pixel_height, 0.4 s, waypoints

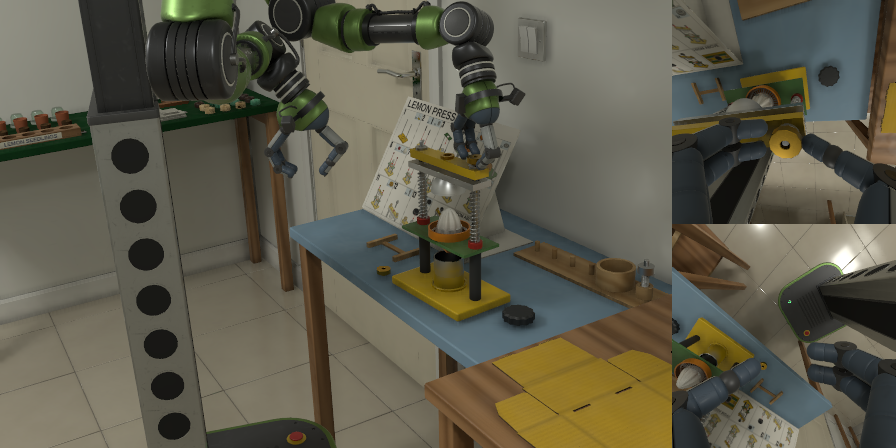R -80 452 1383, 0 100 0, -98 0 21, 42, tips 0 -30 130, 12 29 131, -12 29 131. L 216 447 1378, -5 99 15, 27 16 -95, 31, tips 0 25 130, 12 -23 130, -12 -23 131. Base. Camera 732, -2 37 93, 100 7 0

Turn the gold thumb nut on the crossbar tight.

R307174280500500500500t500500500i500500500m500500500 L474162286499447499500t500500500i500500500m500500500 B500500500
